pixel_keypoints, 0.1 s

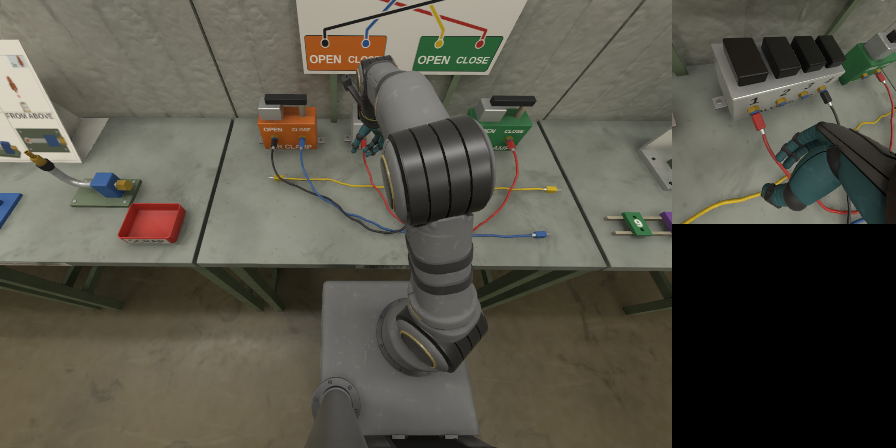R 65 -190 683, -47 50 72, 80 -10 59, 29, tips 12 18 104, 17 60 105, 3 60 105. Base. Head 0 62. Camera 618, 0 -47 -88

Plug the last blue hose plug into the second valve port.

R582333503545393490556393496t500500500i500500500m500500500 B500500500 E500500
